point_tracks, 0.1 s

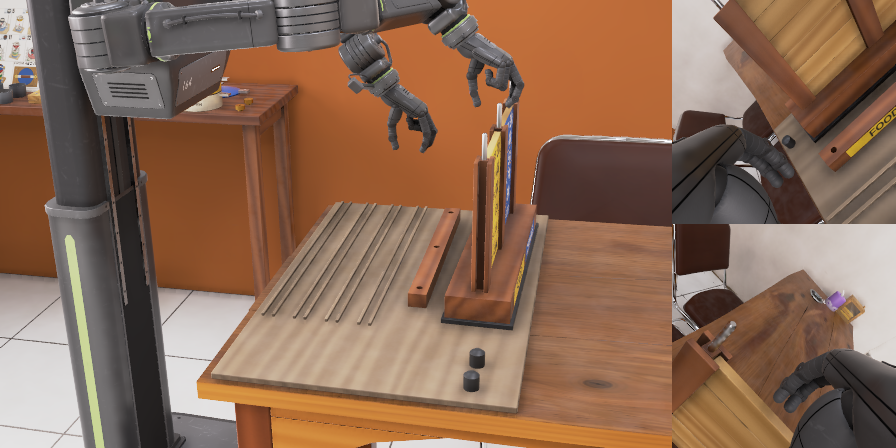R 267 -209 1613, 6 94 32, 98 2 -22, 40, tips 13 12 104, 20 65 106, 6 65 105, -9 35 51, -18 34 46. L 143 -153 1850, 3 92 38, -96 -9 28, 42, tips 12 -12 105, 20 -66 105, 6 -67 105, -8 -34 55, -18 -33 50. Base. Camera 1479, -3 -93 -38
0: (492.3, 27.7, 1.574)
1: (474.6, 99.6, 1.620)
2: (510.6, 99.2, 1.606)
3: (0.013, 0.012, 0.104)
4: (0.020, 0.065, 0.106)
5: (0.006, 0.065, 0.105)
6: (-0.009, 0.035, 0.051)
7: (-0.018, 0.034, 0.046)
10: (408.8, 83.5, 1.804)
11: (393.2, 143.1, 1.858)
12: (424.4, 145.1, 1.841)
13: (0.012, -0.012, 0.105)
14: (0.020, -0.066, 0.105)
15: (0.006, -0.067, 0.105)
16: (-0.008, -0.034, 0.055)
17: (-0.018, -0.033, 0.050)
base: (0.000, 0.000, 0.000)

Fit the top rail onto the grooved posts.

0: (452.3, 27.8, 1.578)
1: (432.2, 100.2, 1.619)
2: (473.5, 98.2, 1.617)
3: (0.013, 0.008, 0.105)
4: (0.020, 0.070, 0.106)
5: (0.005, 0.071, 0.105)
6: (-0.009, 0.034, 0.055)
7: (-0.018, 0.033, 0.049)
10: (408.6, 83.4, 1.803)
11: (392.8, 143.0, 1.858)
12: (424.3, 145.0, 1.841)
13: (0.012, -0.011, 0.105)
14: (0.020, -0.067, 0.105)
15: (0.005, -0.067, 0.105)
